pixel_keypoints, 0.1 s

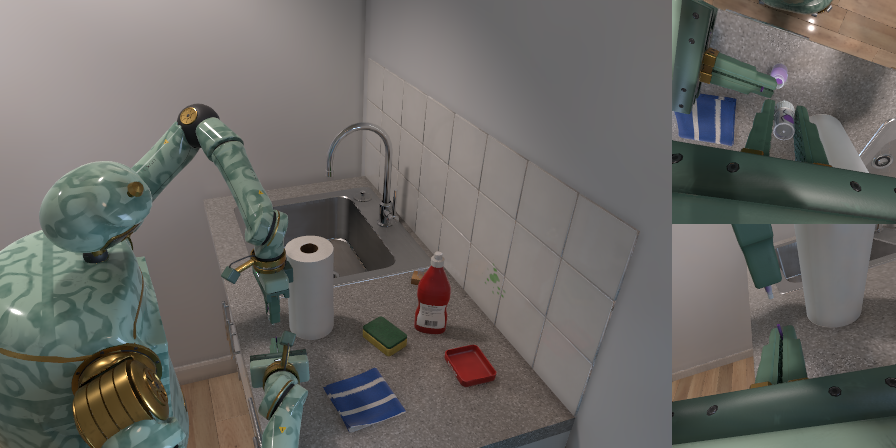R -126 256 1139, -16 -27 95, 99 -9 14, 1. L -133 187 1128, 0 87 50, -38 -46 80, 21. Base. Camera 909, 0 -86 -51

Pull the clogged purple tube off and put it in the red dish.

R444722496436678497443676496 L429543530431607522433615536 B500500500
